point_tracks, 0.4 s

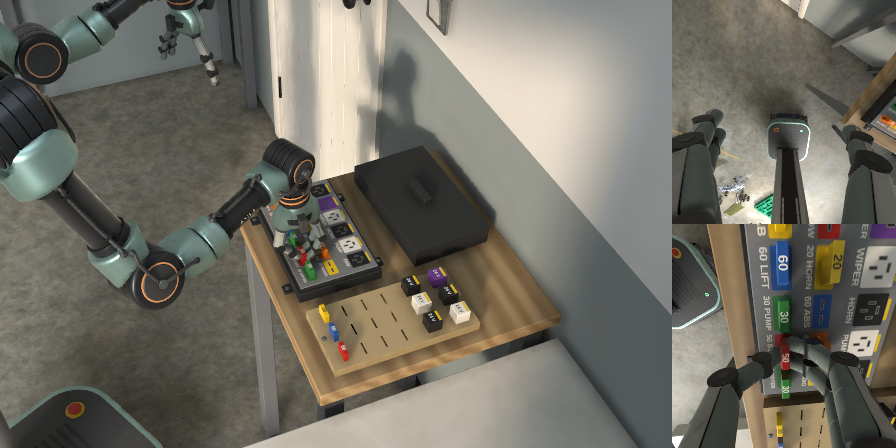R -66 54 1652, 7 68 73, 91 -34 23, 2, tips 0 -9 144, 12 10 146, -12 10 146. L -308 -336 1806, -1 70 71, 75 47 -46, 126, tips 0 75 145, 12 -74 147, -12 -74 147. Base. Camera 1243, 1 -70 -71
0: (294.4, 208.0, 1.564)
1: (295.5, 253.0, 1.649)
2: (305.9, 249.1, 1.654)
3: (0.000, -0.009, 0.144)
4: (0.012, 0.010, 0.146)
5: (-0.012, 0.010, 0.146)
10: (182.6, 13.8, 1.721)
11: (213.0, 77.4, 1.773)
12: (166.6, 50.6, 1.840)
13: (0.000, 0.075, 0.145)
14: (0.012, -0.074, 0.147)
15: (-0.012, -0.074, 0.147)
base: (0.000, 0.000, 0.000)

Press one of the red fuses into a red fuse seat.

0: (295.2, 207.1, 1.563)
1: (293.9, 253.0, 1.647)
2: (307.6, 248.1, 1.654)
3: (0.000, -0.014, 0.144)
4: (0.012, 0.014, 0.146)
5: (-0.012, 0.013, 0.147)
10: (183.9, 14.0, 1.722)
11: (214.2, 77.6, 1.774)
12: (167.7, 50.7, 1.841)
